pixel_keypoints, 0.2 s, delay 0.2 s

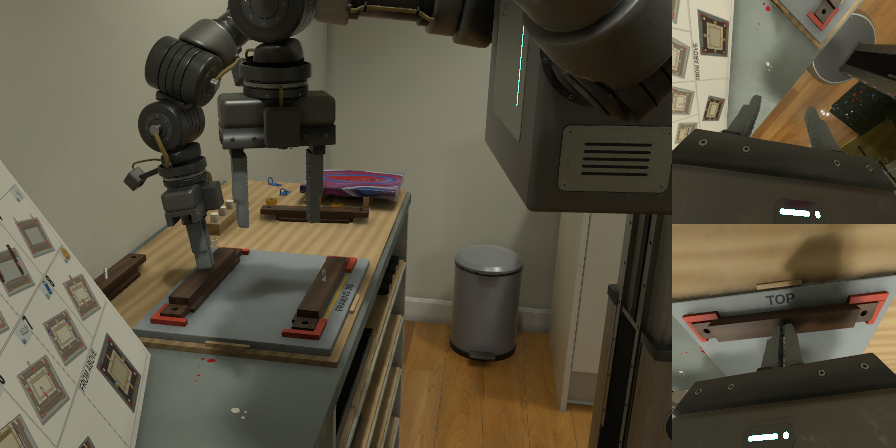R -197 53 1121, 17 94 30, 8 -31 95, 4. L -60 -12 773, -1 95 32, 97 -7 21, 62. Base. Camera 472, 1 -95 -32

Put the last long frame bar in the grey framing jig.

R351437501365557495371544506 L439307501 B500500500
